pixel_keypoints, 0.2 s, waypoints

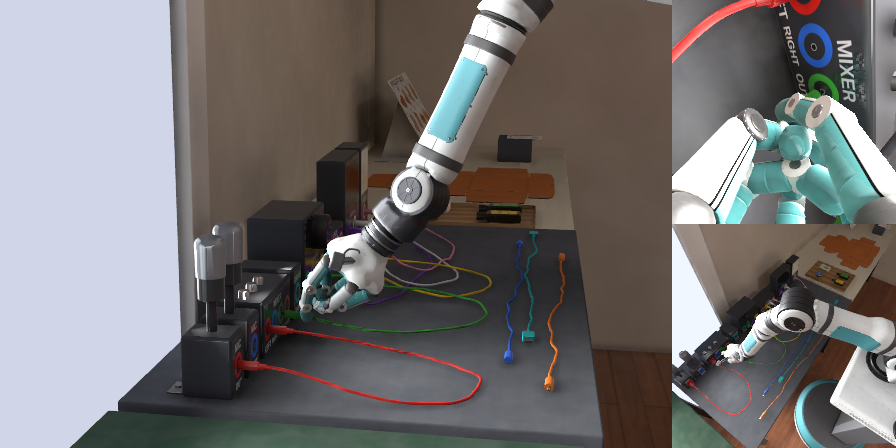R -37 138 1609, -64 72 26, -8 -40 91, 13, tips 0 15 123, 6 -5 145, 1 9 146, 16 -12 101, 23 8 78. Base. Camera 519, 0 -98 -21

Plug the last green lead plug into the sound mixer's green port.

R521551499472644498470625501t500513477i490511492m500486494r496495492l498499514
